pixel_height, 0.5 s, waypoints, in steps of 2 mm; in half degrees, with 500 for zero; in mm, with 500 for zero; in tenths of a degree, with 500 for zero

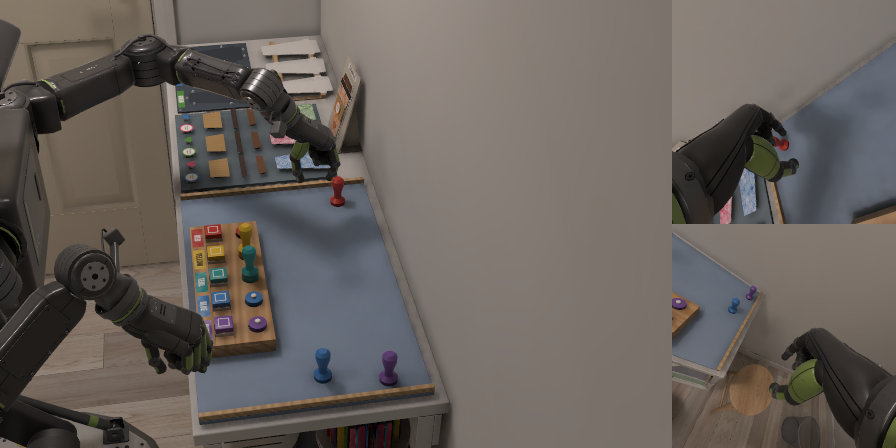R -210 1018 950, 0 100 0, 100 0 4, 27, tips 15 18 124, 15 76 126, 6 43 74, -10 40 66, -22 39 59. L -29 1118 1559, -3 100 -1, -99 -3 -17, 26, tips 15 -19 124, 15 -76 125, 6 -44 74, -10 -40 66, -21 -39 60. Base. Camera 2046, 1 62 78, 100 -1 0

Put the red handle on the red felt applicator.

R181364514500500500499t500500500i501500500m500500499r500500500l500500500 L337167451501500496499t500500500i500501500m500500500r500500500l500500500 B500500500
